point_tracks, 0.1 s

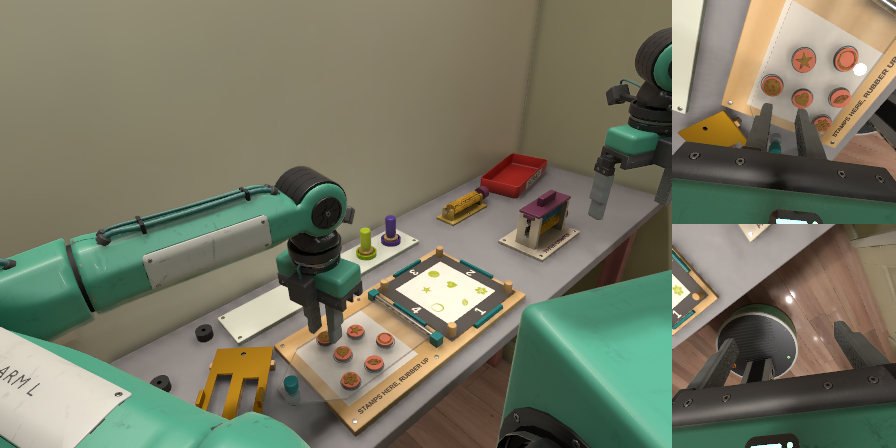R 450 -32 660, 8 86 50, 97 -19 17, 110. L -16 151 628, 8 86 50, 80 25 -55, 27. Camera 518, -7 -86 -51
0: (653.2, 125.6, 0.599)
1: (593.2, 209.8, 0.649)
2: (665.5, 194.7, 0.671)
10: (315.6, 259.5, 0.568)
11: (336.8, 333.4, 0.616)
12: (311.5, 321.1, 0.641)

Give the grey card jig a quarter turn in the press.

0: (653.5, 125.8, 0.599)
1: (593.2, 209.9, 0.649)
2: (665.6, 194.8, 0.671)
10: (338.1, 240.5, 0.603)
11: (357.1, 310.3, 0.654)
12: (330.2, 301.8, 0.675)
